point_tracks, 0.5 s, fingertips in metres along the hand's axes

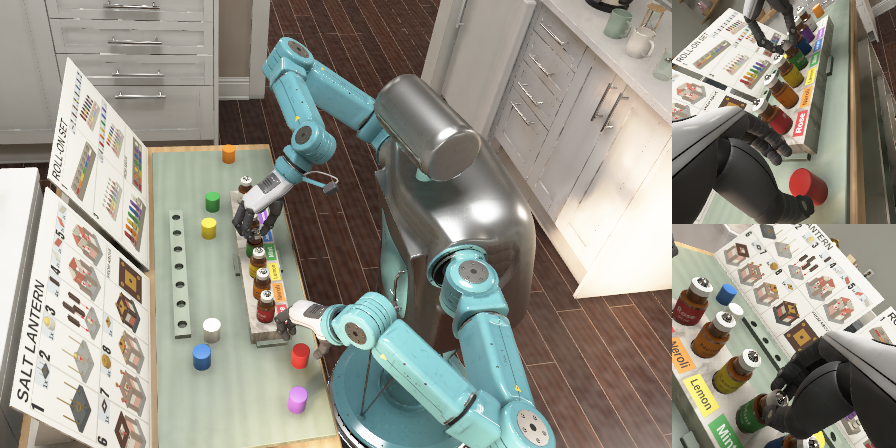R -164 18 1247, -23 74 63, -81 21 -54, 16, tips 15 30 124, 22 61 125, 4 61 125. L -59 217 1114, -19 68 71, 78 54 -32, 50, tips 16 -14 124, 22 -79 125, 4 -79 126. Base. Camera 996, 13 -72 -68
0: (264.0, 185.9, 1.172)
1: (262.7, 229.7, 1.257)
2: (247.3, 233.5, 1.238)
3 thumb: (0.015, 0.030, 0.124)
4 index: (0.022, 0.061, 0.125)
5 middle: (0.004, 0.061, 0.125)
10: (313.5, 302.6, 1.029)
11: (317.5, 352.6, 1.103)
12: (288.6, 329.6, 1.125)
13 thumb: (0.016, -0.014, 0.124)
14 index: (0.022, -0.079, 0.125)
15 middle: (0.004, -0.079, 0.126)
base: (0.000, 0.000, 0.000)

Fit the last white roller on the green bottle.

0: (263.8, 183.1, 1.167)
1: (259.6, 227.7, 1.249)
2: (250.5, 230.0, 1.238)
3 thumb: (0.016, 0.050, 0.118)
4 index: (0.020, 0.050, 0.121)
5 middle: (0.004, 0.052, 0.122)
10: (313.0, 302.8, 1.029)
11: (317.1, 352.8, 1.103)
12: (288.2, 329.9, 1.125)
15 middle: (0.004, -0.079, 0.125)
